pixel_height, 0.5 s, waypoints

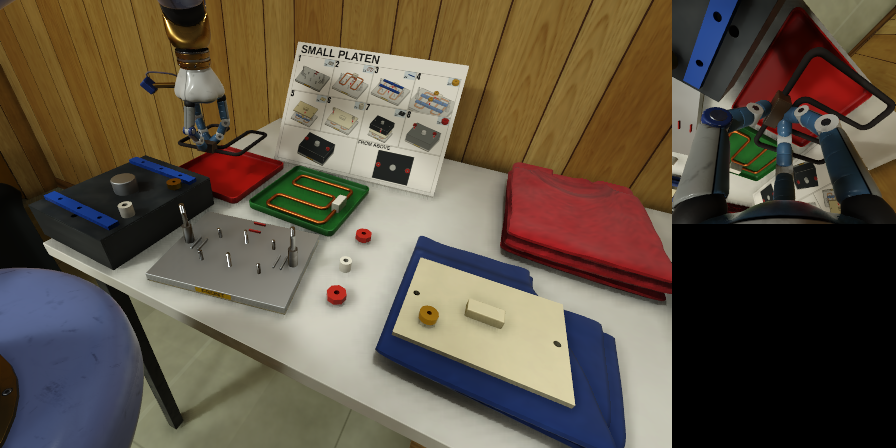R -253 311 696, 2 100 3, 29 -3 96, 9, tips 0 -24 146, 5 4 145, -5 4 146. Camera 416, 4 60 80, 100 -7 0

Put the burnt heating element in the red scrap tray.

R212156064502518501505t500521490i477485481m523485481
